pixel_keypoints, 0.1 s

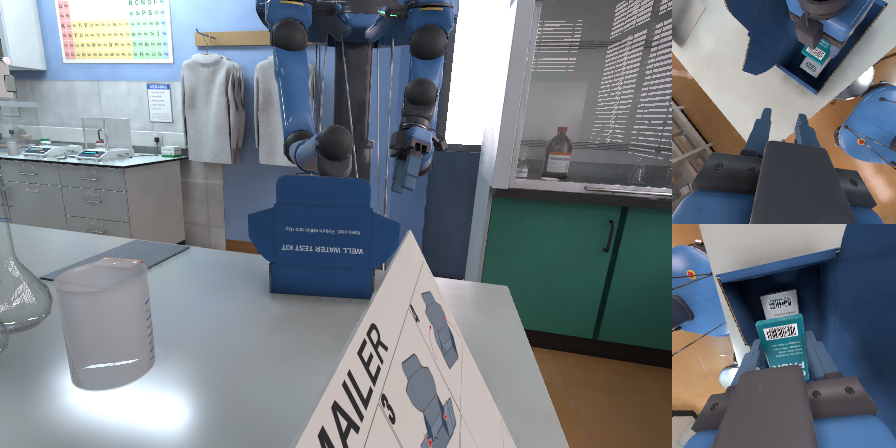R -11 47 875, -3 96 26, -8 26 -96, 57. L 150 -86 879, -21 96 -16, -34 8 94, 36. Base. Camera 1167, 3 -96 -26

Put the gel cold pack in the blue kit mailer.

R496455501496526497494542506 L575367500 B500500500
